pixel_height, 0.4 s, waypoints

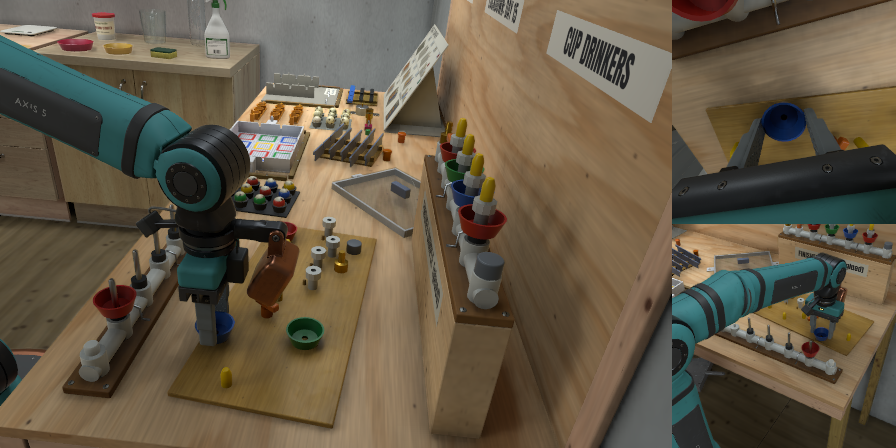R -136 459 542, 0 100 0, 8 0 100, 51. Camera 496, 3 48 87, 100 -6 0

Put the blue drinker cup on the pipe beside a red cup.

R179259117500470500498
